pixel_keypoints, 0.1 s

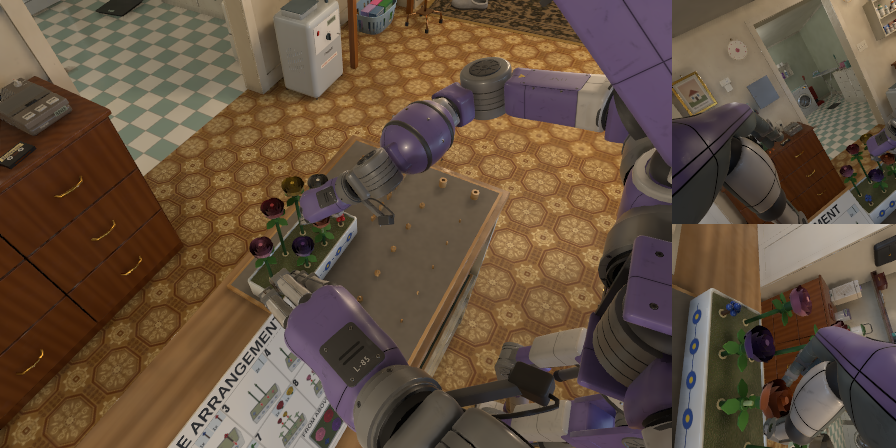R -36 -15 957, -8 17 98, -96 26 -12, 24, tips 15 19 124, 15 72 126, 6 43 71, -10 40 64. L -8 102 440, -17 22 96, 63 77 -6, 96, tips 15 12 123, 21 -106 124, 4 -106 125, -13 -107 122. Base. Camera 909, -7 -62 -78

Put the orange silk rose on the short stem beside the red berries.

R486471502491486501475492502t500502500i500498500m500500500r500500500 L517653500
